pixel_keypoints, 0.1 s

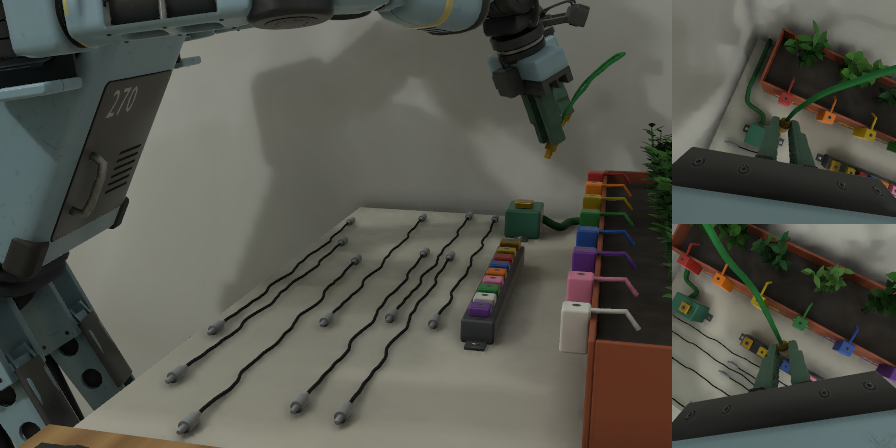R 288 -122 1282, 38 84 38, 43 20 -88, 14. L 381 -195 1586, 42 89 17, -10 23 -97, 14. Base. Camera 386, 0 -98 -22

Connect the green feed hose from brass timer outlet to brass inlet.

R674263525710370518718372528 L691240496728331507724330498 B500500500
